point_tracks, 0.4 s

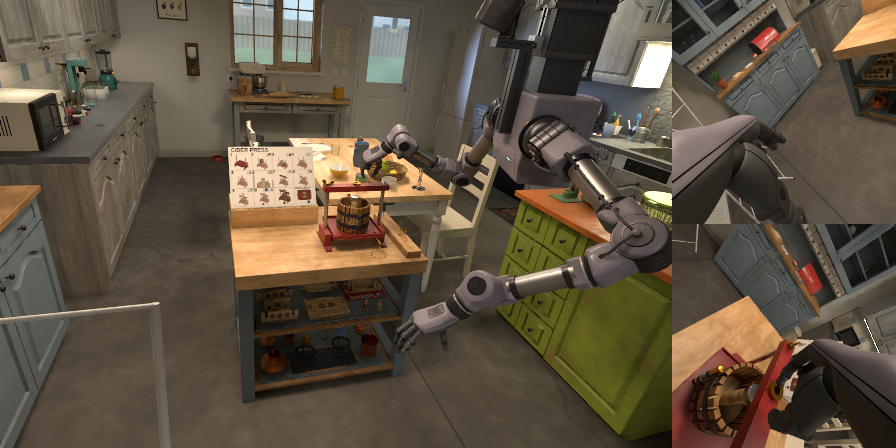R 145 -221 1786, -12 70 71, -98 3 -20, 18, tips 15 24 124, 22 69 126, 5 44 74, -11 40 66, -27 38 60. L 220 305 1024, -7 90 43, 99 10 -4, 96, tips 15 12 123, 26 -105 124, 5 -106 125, -16 -106 122, -40 -102 103. Base. Camera 1653, 7 -90 -43
0: (372.7, 151.1, 1.701)
1: (371.6, 173.3, 1.790)
2: (363.5, 173.4, 1.782)
3: (0.015, 0.024, 0.124)
4: (0.022, 0.069, 0.126)
5: (0.005, 0.044, 0.074)
6: (-0.011, 0.040, 0.066)
7: (-0.027, 0.038, 0.060)
10: (429.6, 304.6, 0.972)
11: (444.2, 345.3, 1.021)
12: (398.6, 340.1, 1.026)
13: (0.015, 0.012, 0.123)
14: (0.026, -0.105, 0.124)
15: (0.005, -0.106, 0.125)
16: (-0.016, -0.106, 0.122)
17: (-0.040, -0.102, 0.103)
base: (0.000, 0.000, 0.000)

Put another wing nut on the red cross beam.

0: (372.7, 151.1, 1.701)
1: (371.6, 173.3, 1.790)
2: (363.5, 173.3, 1.782)
4: (0.023, 0.070, 0.126)
5: (0.005, 0.044, 0.073)
base: (-0.017, -0.018, 0.000)
